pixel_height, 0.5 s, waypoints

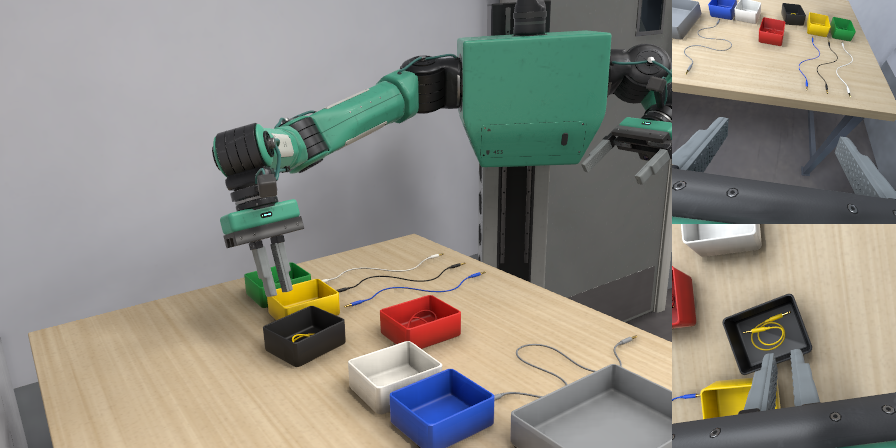R -109 372 865, 19 93 -30, -85 0 -53, 15. L 501 296 1145, -75 54 -38, -46 0 89, 110. Camera 467, -2 31 95, 100 6 0

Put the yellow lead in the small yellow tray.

R286304070499503500506 L613169171500500500500
